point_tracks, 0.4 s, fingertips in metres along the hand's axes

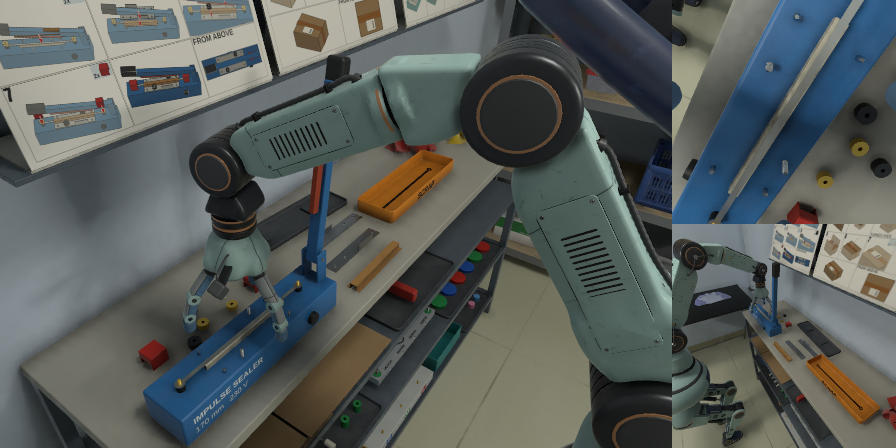R -143 131 762, -4 84 55, -81 -34 47, 140, tips 0 -78 147, 67 39 147, -68 39 147. Base. Camera 1489, 1 -82 -57
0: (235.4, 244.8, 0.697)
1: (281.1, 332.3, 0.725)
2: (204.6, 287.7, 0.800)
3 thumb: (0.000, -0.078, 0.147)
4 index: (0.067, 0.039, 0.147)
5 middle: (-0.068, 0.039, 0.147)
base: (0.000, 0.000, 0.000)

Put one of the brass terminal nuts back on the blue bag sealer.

0: (225.3, 239.8, 0.706)
1: (269.4, 313.8, 0.756)
2: (196.4, 293.6, 0.788)
3 thumb: (0.000, -0.064, 0.147)
4 index: (0.049, 0.028, 0.147)
5 middle: (-0.050, 0.029, 0.147)
